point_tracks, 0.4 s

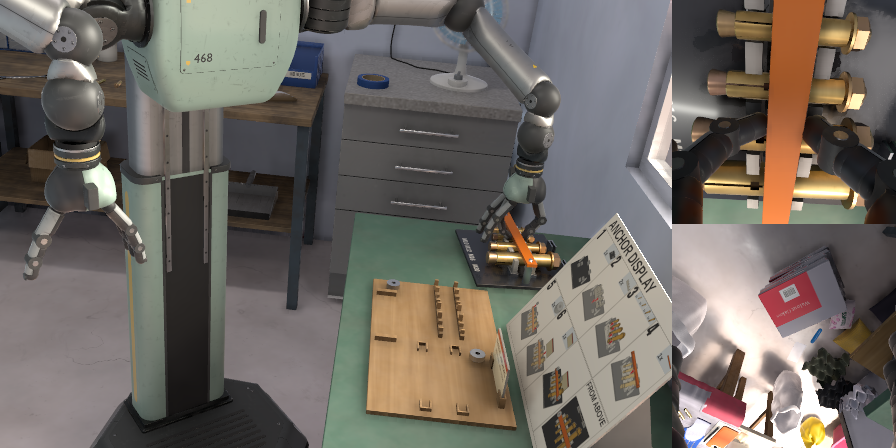R -360 48 1066, -8 89 44, 82 -19 54, 126, tips 0 -75 145, 23 74 147, 0 74 147, -23 74 147. L 409 22 1680, -8 91 41, 100 5 7, 18, tips 0 20 144, 23 -78 145, 0 -16 146, -23 -78 145. Camera 788, 8 -89 -44
0: (78.5, 179.6, 1.013)
1: (31.4, 267.9, 1.026)
2: (133.4, 245.9, 1.105)
3: (0.000, -0.075, 0.145)
4: (0.023, 0.074, 0.147)
5: (0.000, 0.074, 0.147)
6: (-0.023, 0.074, 0.147)
10: (525.1, 183.6, 1.630)
11: (523.7, 233.3, 1.681)
12: (507.1, 232.4, 1.679)
13: (0.000, 0.020, 0.144)
14: (0.023, -0.078, 0.145)
15: (0.000, -0.016, 0.146)
16: (-0.023, -0.078, 0.145)

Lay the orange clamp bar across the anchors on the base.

0: (78.7, 179.8, 1.013)
1: (31.8, 268.1, 1.026)
2: (133.7, 245.9, 1.105)
10: (525.5, 182.3, 1.629)
11: (526.6, 232.2, 1.681)
12: (504.9, 231.0, 1.677)
13: (0.000, 0.026, 0.144)
14: (0.023, -0.082, 0.143)
15: (0.000, -0.025, 0.146)
16: (-0.023, -0.083, 0.143)
